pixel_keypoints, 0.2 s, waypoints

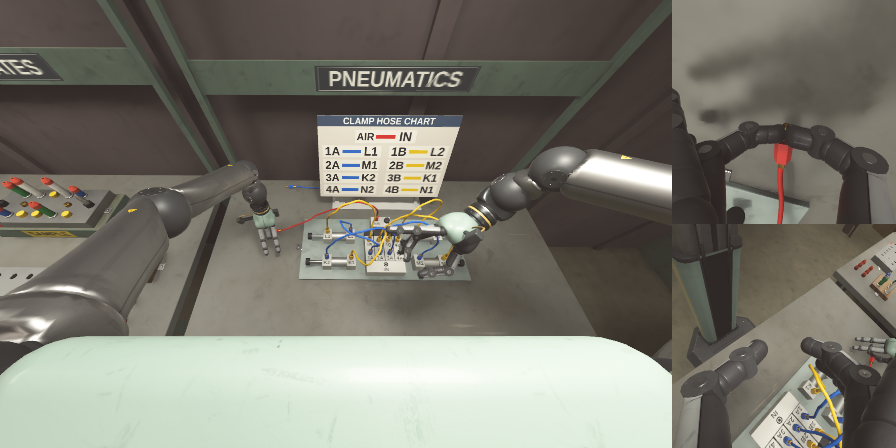R 182 91 503, -71 66 25, -67 -74 2, 30, tips 0 -24 145, 23 102 129, 0 23 146, -23 38 147. L -266 36 917, -1 60 80, -23 -78 58, 0, tips 0 9 128, 23 -93 137, 0 -6 129, -23 -91 139. Base. Head 0 57. Camera 818, 0 -54 -84

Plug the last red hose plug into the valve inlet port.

R624507499588573499571545499t500500500i500500500m500500500r500500500 L429476457435502463436509463t500489493i500503502m500519487r500503502 B500500500
